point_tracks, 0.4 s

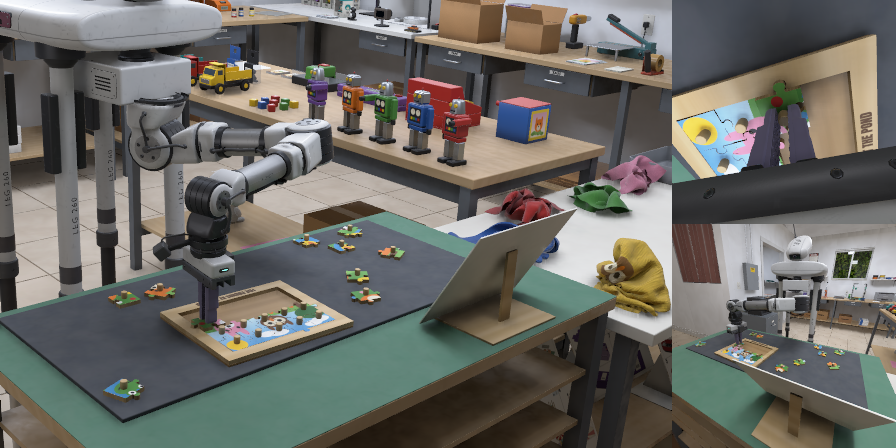R -232 164 1640, -5 94 33, -59 -30 75, 10. Base. Camera 750, 5 -94 -33
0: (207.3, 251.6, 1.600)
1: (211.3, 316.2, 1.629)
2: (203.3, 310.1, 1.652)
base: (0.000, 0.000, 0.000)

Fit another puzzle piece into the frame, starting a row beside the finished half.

0: (207.3, 254.2, 1.602)
1: (209.9, 317.7, 1.634)
2: (204.6, 313.6, 1.649)
